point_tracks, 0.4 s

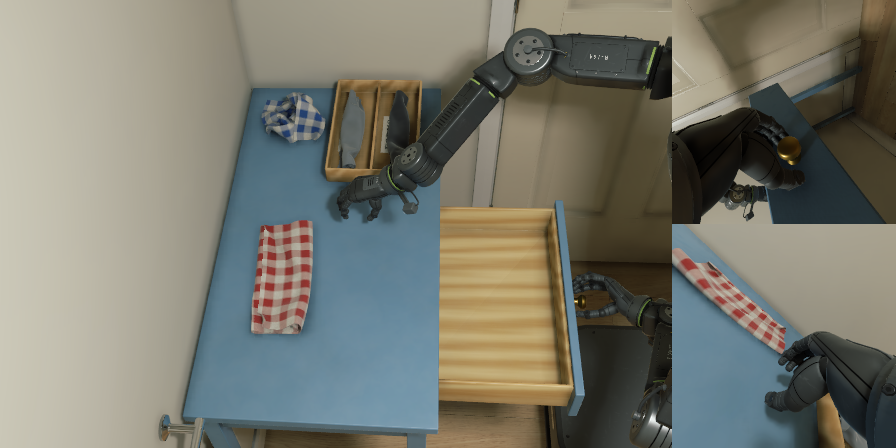R 48 -19 1670, -13 58 80, -99 -15 -5, 39, tips 12 13 105, 18 65 106, 3 65 105, -11 66 102, -23 68 92. L 515 164 1644, -89 21 40, -8 80 -60, 46, tips 13 -10 105, 18 -68 106, 4 -69 105, -11 -72 102, -24 -71 92. Base. Camera 2154, -8 -60 -79
0: (366.3, 179.0, 1.573)
1: (370.9, 216.2, 1.671)
2: (343.7, 211.9, 1.668)
3: (0.012, 0.013, 0.105)
4: (0.018, 0.065, 0.106)
5: (0.003, 0.065, 0.105)
6: (-0.011, 0.066, 0.102)
7: (-0.023, 0.068, 0.092)
10: (637.8, 290.3, 1.596)
11: (580.0, 313.7, 1.625)
12: (576.8, 287.1, 1.664)
13: (0.013, -0.010, 0.105)
14: (0.018, -0.068, 0.106)
15: (0.004, -0.069, 0.105)
16: (-0.011, -0.072, 0.102)
17: (-0.024, -0.071, 0.092)
base: (0.000, 0.000, 0.000)

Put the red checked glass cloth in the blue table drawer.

0: (366.4, 178.9, 1.573)
1: (371.0, 216.2, 1.671)
2: (343.8, 211.9, 1.668)
5: (0.003, 0.066, 0.105)
10: (645.4, 281.3, 1.558)
11: (586.2, 306.2, 1.585)
12: (582.5, 277.7, 1.627)
13: (0.013, -0.008, 0.105)
14: (0.018, -0.070, 0.106)
15: (0.004, -0.070, 0.105)
17: (-0.023, -0.073, 0.092)
